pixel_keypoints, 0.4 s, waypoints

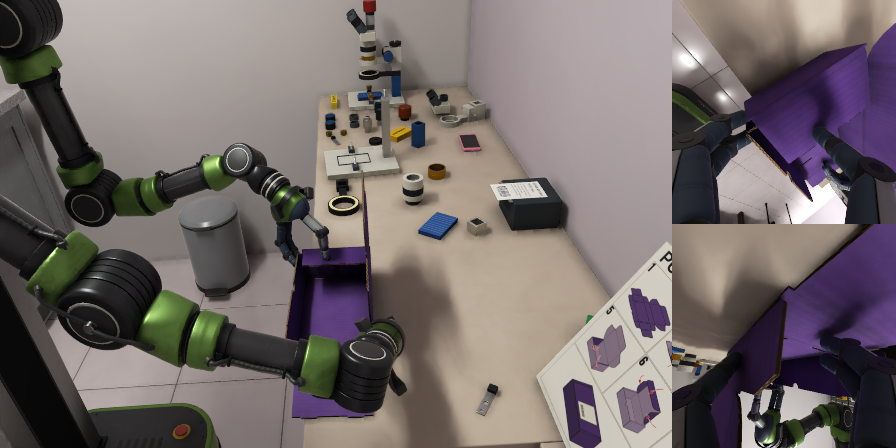R 33 214 949, -26 22 94, -80 51 -33, 84, tips 0 -54 145, 12 46 145, -12 47 147. L -53 66 1115, 37 90 24, 73 -13 -67, 67, tips 0 41 145, 12 -46 147, -12 -40 146. Base. Camera 1482, -8 -84 -53

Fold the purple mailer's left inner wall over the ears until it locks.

R537686511536660509494711511t500505501i500503502m500500500 L455469496491545501462550494t500501500i500504500m500500500 B500500500
